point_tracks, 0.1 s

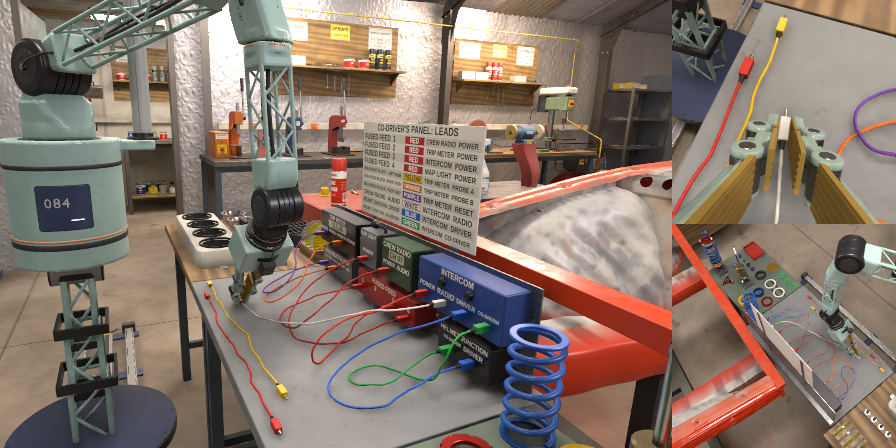R -244 181 1211, -36 65 67, 83 -11 55, 11. Camera 483, 1 -97 -23
0: (251.1, 266.1, 1.131)
1: (234.1, 294.6, 1.203)
2: (245.6, 292.2, 1.220)

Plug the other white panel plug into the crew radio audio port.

0: (251.1, 266.0, 1.131)
1: (236.2, 294.1, 1.206)
2: (243.5, 292.6, 1.217)
